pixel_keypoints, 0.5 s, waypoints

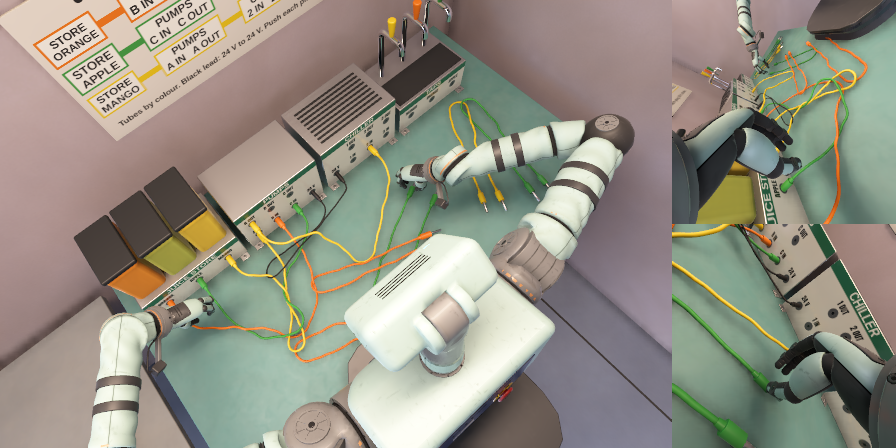R 198 -99 1171, 13 30 95, -90 -36 24, 20, tips 12 23 104, 18 55 105, 4 56 105. L -298 204 991, 3 30 95, -77 62 -17, 20, tips 12 -23 105, 18 -55 105, 3 -56 105. Base. Camera 1104, -10 -39 -92

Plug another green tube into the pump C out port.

R573425530581456526565448528t500499500i500500500m500501500 L347626500358646499374625501t500500500i500500500m500500500 B500500500
